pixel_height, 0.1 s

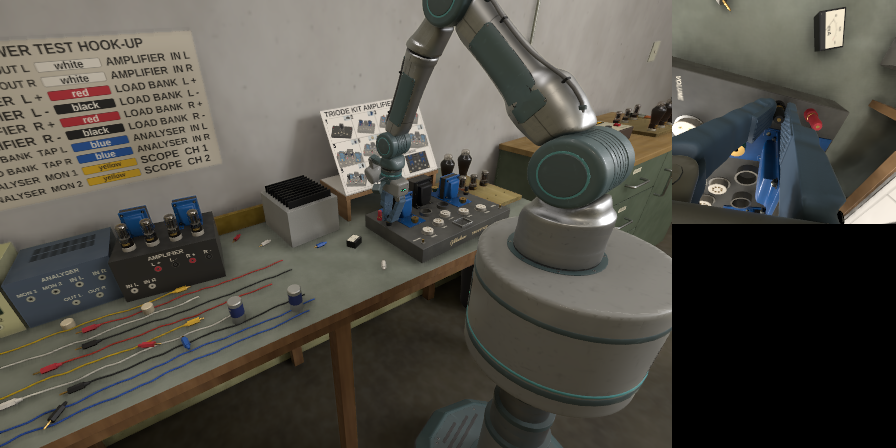R 136 525 971, -4 100 7, -53 -8 85, 12. Base. Camera 589, -3 49 87, 100 7 0

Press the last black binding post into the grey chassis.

R387216063500500500488 B500500500
